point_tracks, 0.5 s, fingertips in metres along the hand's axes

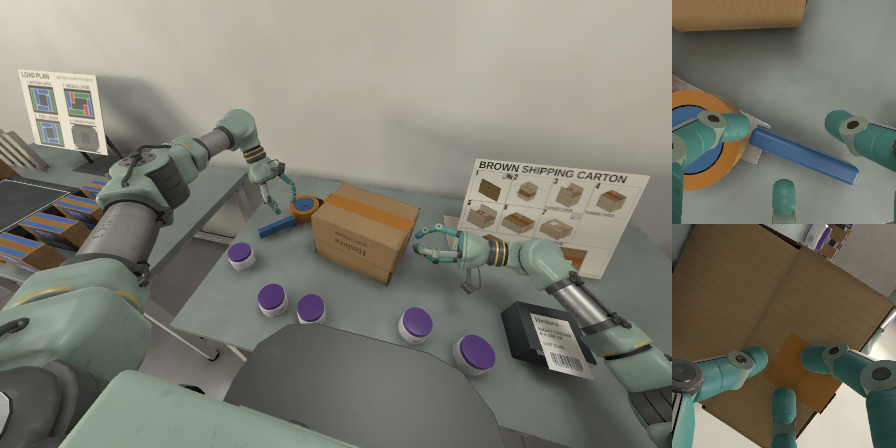R 221 54 591, -90 -9 42, -23 -74 -63, 28, tips 0 -22 147, 19 11 147, -19 11 146. L -174 -64 715, 34 81 48, -11 54 -83, 60, tips 0 40 147, 31 -18 147, -33 -19 147. Base. Head 14 45. Camera 591, 0 -70 -71
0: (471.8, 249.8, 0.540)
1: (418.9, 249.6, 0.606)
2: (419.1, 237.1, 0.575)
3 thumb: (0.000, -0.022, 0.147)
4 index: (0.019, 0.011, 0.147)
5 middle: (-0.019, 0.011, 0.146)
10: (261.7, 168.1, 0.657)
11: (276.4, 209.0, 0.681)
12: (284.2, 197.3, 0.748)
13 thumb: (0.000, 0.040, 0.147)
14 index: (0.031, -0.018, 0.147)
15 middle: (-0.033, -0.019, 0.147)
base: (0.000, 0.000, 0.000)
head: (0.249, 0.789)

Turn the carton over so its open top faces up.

0: (471.9, 249.8, 0.540)
1: (418.9, 249.6, 0.606)
2: (419.1, 237.0, 0.575)
10: (260.5, 172.5, 0.666)
11: (280.6, 210.2, 0.693)
12: (295.7, 194.2, 0.728)
13 thumb: (0.000, 0.036, 0.146)
14 index: (0.031, -0.018, 0.146)
15 middle: (-0.031, -0.018, 0.146)
